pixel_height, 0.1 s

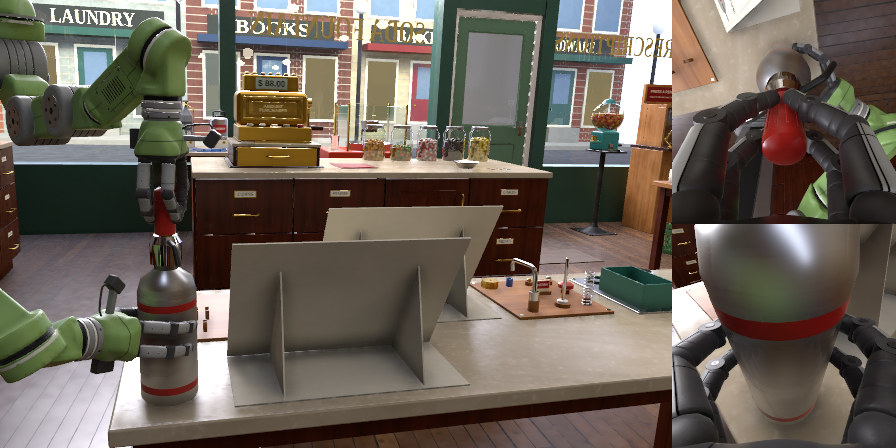R -270 383 921, 46 25 85, 88 0 -48, 86, tips 18 -52 147, 18 50 147, -18 49 147, -18 -52 147. L -267 191 929, 0 100 0, -2 0 -100, 2, tips 20 6 144, 18 -12 145, -18 -9 144, -18 11 145. Base. Camera 493, 1 21 98, 100 -3 0

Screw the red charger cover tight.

R164329110500499500485t500523499i501461494m501463494r501543494 L163214302500501500503t499506501i500500499m500497500r500500499 B500500500
